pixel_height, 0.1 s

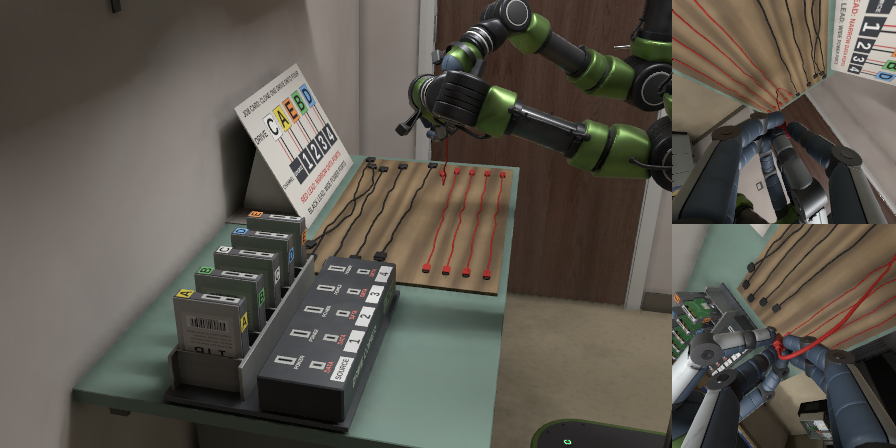R 196 424 1349, -33 92 -19, 71 38 60, 5, tips 0 -12 146, 12 8 147, -12 13 148. L 176 428 1341, 12 66 74, -64 -52 57, 6, tips 0 12 146, 12 -8 146, -12 -14 147. Base. Camera 690, -1 43 90, 100 2 0

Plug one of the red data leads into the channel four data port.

R441122265500500500495t500500500i500500499m500491499 L431125261500500500499t500499498i500497500m500502499 B500500500
